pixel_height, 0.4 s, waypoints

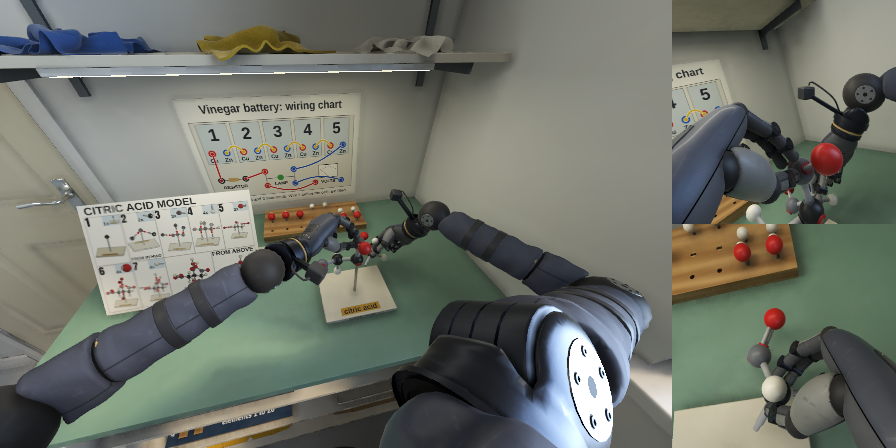R 118 503 499, -66 71 -23, 17 44 88, 23, tips 15 27 124, 24 65 125, 7 65 126, -10 43 56, -22 42 51. L 36 356 390, 64 67 37, -23 63 -74, 4, tips 15 -37 125, 23 -56 125, 7 -57 125, -10 -41 66, -22 -39 60. Base. Head -42 38. Camera 582, 0 62 78, 100 0 0

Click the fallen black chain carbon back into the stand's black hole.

R365239102491493550485t502524492i498488496m499487495r500500500l501499501 L350239226500500500501t500500500i500500500m500501500r500500500l500500500 B500500500 E500500
